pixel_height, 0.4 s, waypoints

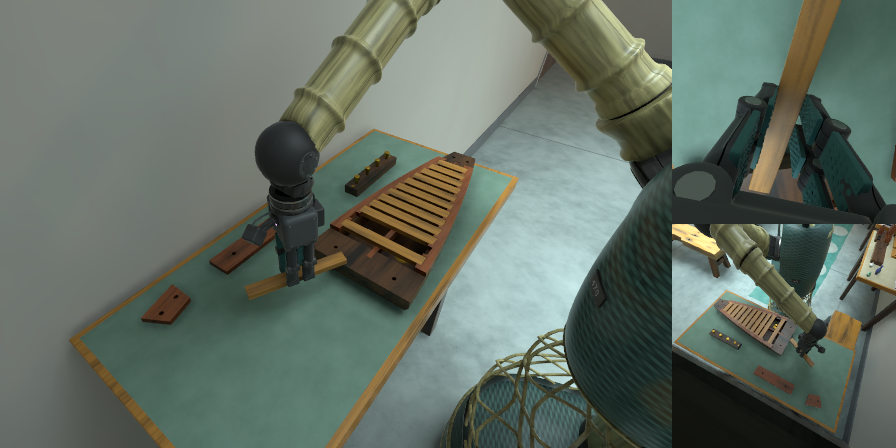R -70 492 432, -2 100 0, -45 -1 89, 23. Base. Camera 587, 0 67 74, 100 0 0

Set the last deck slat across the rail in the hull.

R340241100500555499478 B500500500
